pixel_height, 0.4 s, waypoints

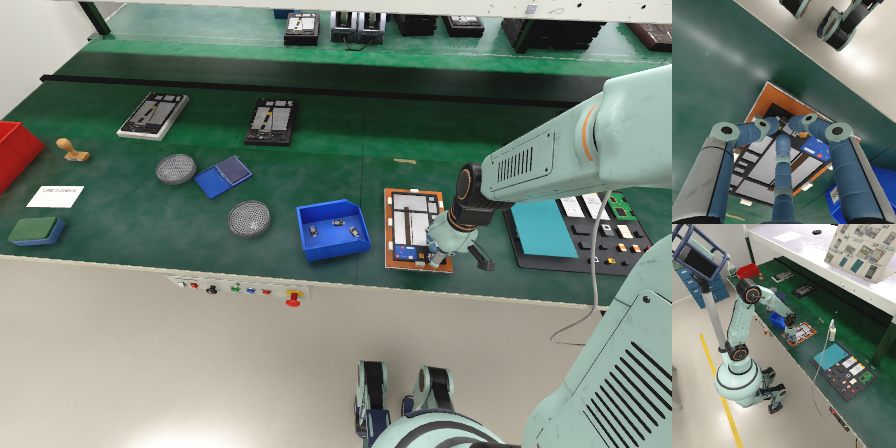R 242 595 289, 0 100 1, -100 0 4, 14, tips 0 -15 144, 14 7 145, -13 6 145. Base. Head 5 58. Camera 636, 0 85 53, 100 0 0

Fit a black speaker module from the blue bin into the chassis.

R438250053500500500509t500496502i503503502m496503502 B500500500
